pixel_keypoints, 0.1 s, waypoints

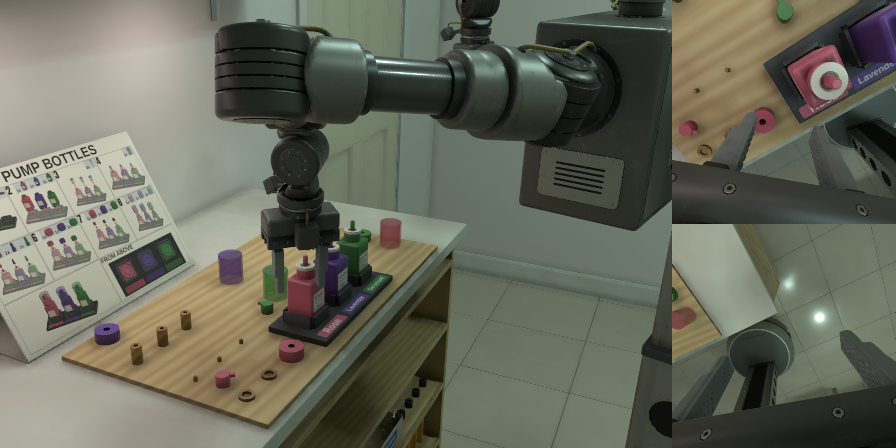R 308 -292 1596, 0 93 36, 64 -27 72, 110. L -56 89 1090, -3 90 44, 94 -12 31, 55. Base. Camera 595, 0 -93 -36

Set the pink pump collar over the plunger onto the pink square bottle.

R636228500 L452542489475641486430655481 B500500500
